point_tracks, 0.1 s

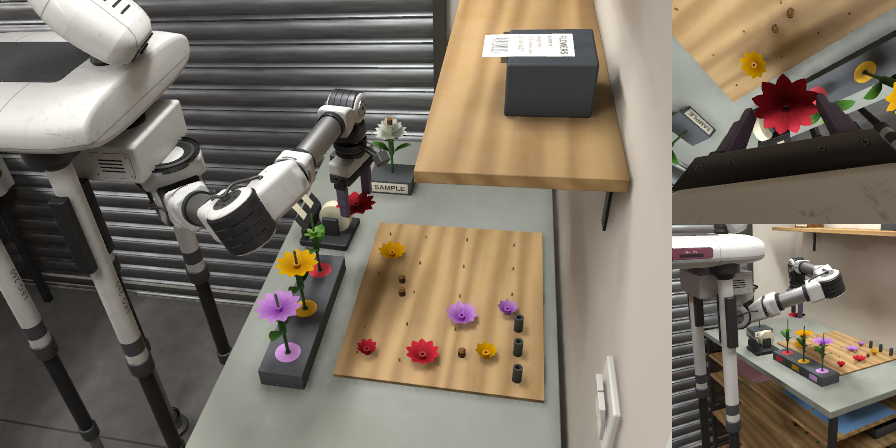R 44 -52 1390, 10 80 59, -50 56 -66, 84. Base. Camera 997, -10 -80 -60
0: (350.1, 151.1, 1.319)
1: (366.3, 186.4, 1.425)
2: (343.2, 211.9, 1.356)
base: (0.000, 0.000, 0.000)

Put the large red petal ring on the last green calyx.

0: (327.1, 145.6, 1.295)
1: (344.7, 182.4, 1.400)
2: (320.6, 207.4, 1.332)
